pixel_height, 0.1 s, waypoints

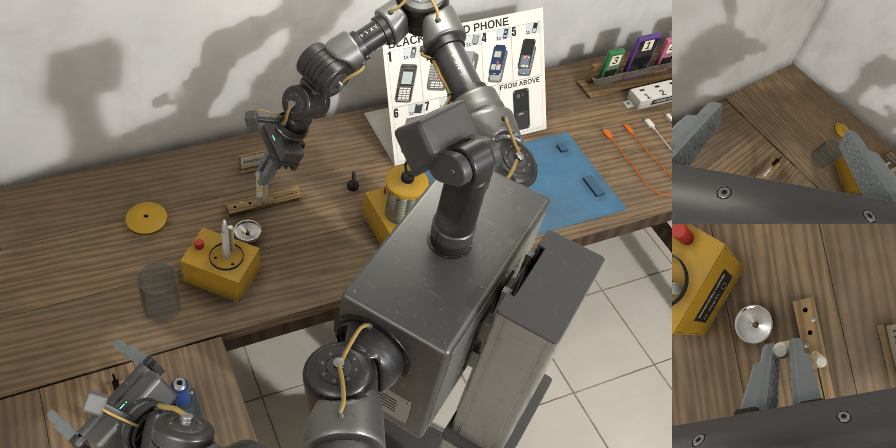R -73 1276 1177, -41 90 -16, -36 0 93, 12. L -261 992 528, -67 40 63, 60 -21 77, 110. Base. Camera 1405, 5 77 64, 100 -7 0

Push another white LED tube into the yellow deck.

R268182138500512500496 L090383413 B501500500
